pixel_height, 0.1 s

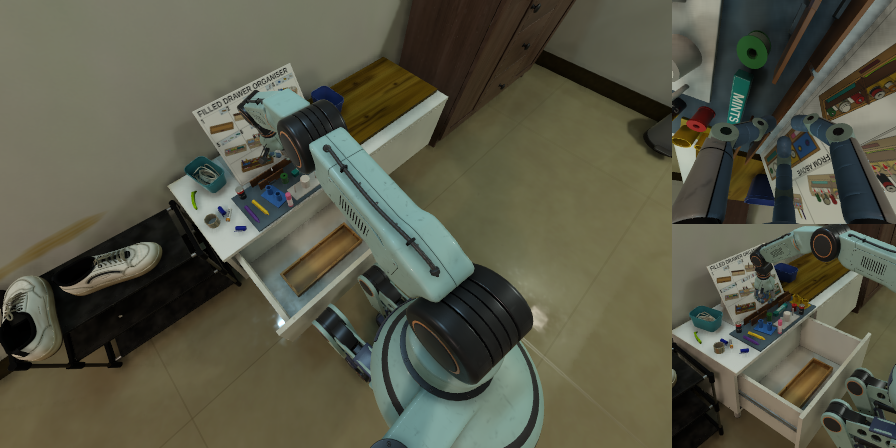R -193 730 678, 11 96 26, -66 -12 74, 21, tips 0 -19 147, 16 9 147, -16 9 147. Base. Camera 1051, 0 89 47, 100 0 0

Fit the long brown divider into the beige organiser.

R285153311500501500499t500500500i500500500m500500500 B500500500
